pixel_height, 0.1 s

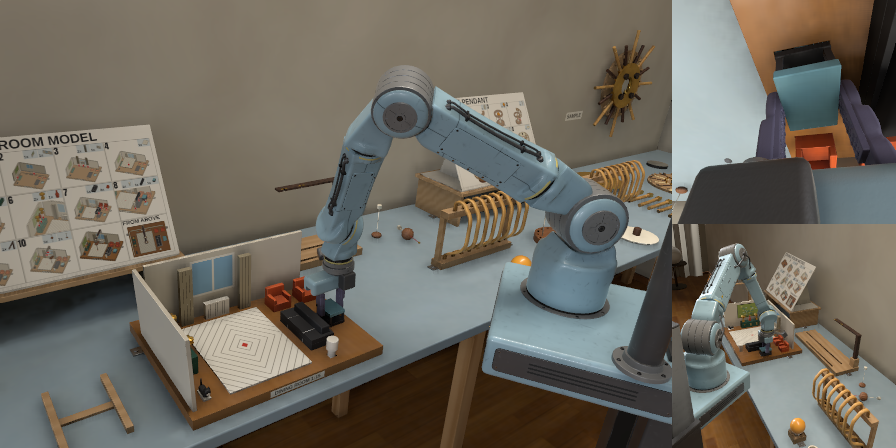R 49 671 1087, 5 100 0, -81 4 -58, 38. Base. Camera 702, 3 40 92, 100 -7 0

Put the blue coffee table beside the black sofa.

R337305028500500505462 B500500500
